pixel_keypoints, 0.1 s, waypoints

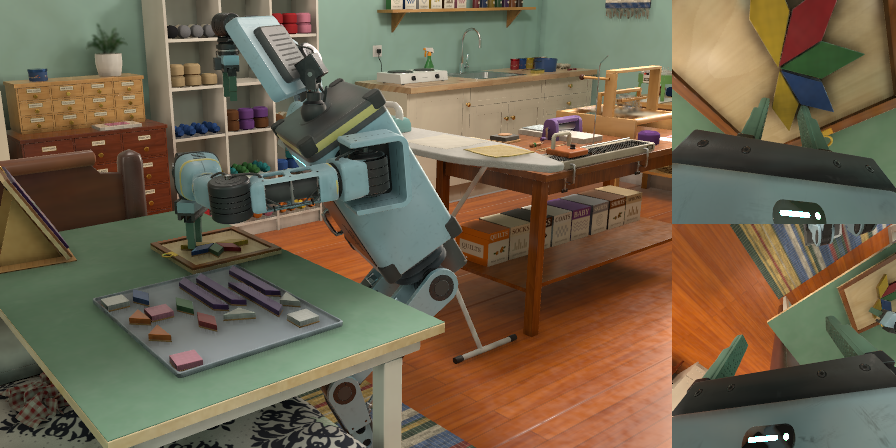R -325 -396 2277, 1 96 28, 29 27 -92, 110. L -377 46 1985, 1 96 28, -14 28 -95, 41. Base. Camera 1455, -1 -96 -28

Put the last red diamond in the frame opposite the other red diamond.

R392247500 L355452497354521496363511496 B500500500
